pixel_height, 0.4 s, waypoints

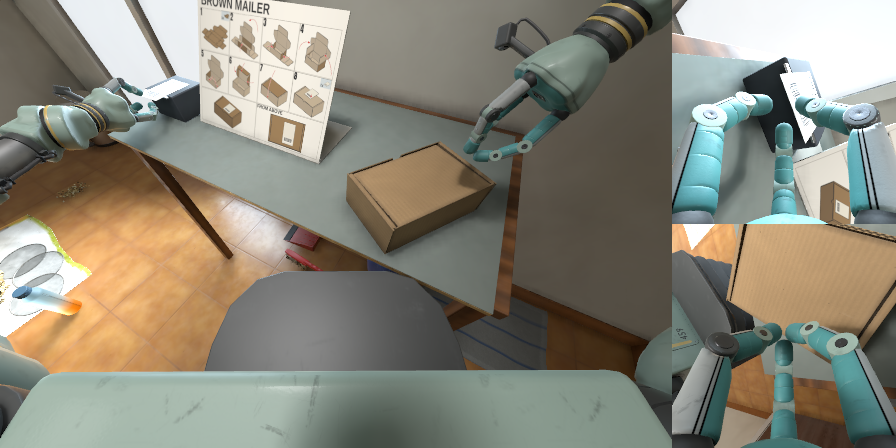R 224 216 307, -55 82 -15, 79 57 21, 6, tips 0 -11 147, 9 5 146, -9 5 146. L -534 301 635, 4 24 97, 1 -97 24, 25, tips 0 21 146, 18 -10 146, -17 -10 146. Base. Head 0 54. Camera 385, 0 81 59, 100 0 0

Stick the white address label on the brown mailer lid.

R476147168500500500499t500500500i500500500m500500500 L148097085500500500491t500494501i496502501m505503501 B500500500 E499500
